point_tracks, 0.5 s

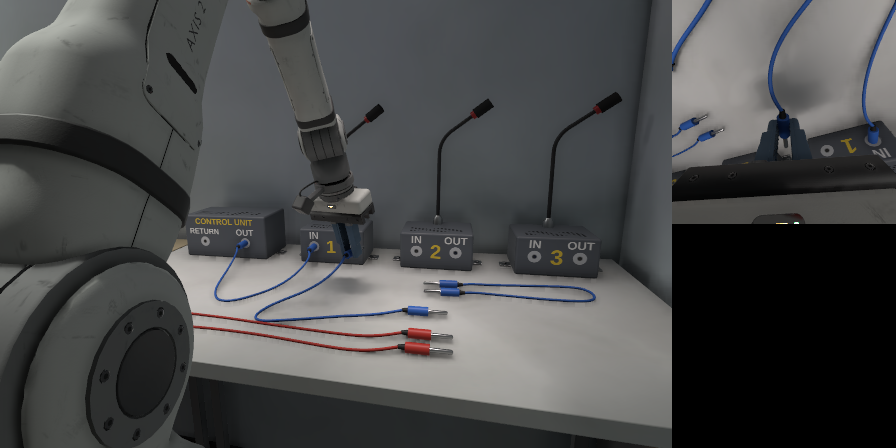R 29 48 770, 23 85 47, -83 -8 55, 14. Camera 288, -3 -98 -22
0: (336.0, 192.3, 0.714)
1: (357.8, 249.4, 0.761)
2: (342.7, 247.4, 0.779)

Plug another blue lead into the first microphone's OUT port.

0: (331.4, 201.2, 0.775)
1: (343.8, 252.1, 0.834)
2: (334.3, 251.7, 0.840)
